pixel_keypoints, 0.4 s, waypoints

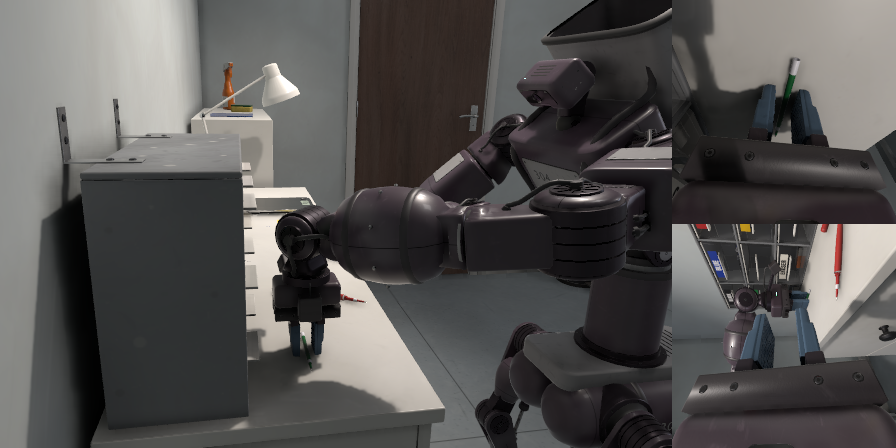R 138 29 965, -89 19 -41, -5 86 51, 27. L -46 180 767, -2 96 27, 98 -3 19, 21. Camera 392, 2 -96 -27

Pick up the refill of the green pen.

R621503500 L469565503475674501462677506
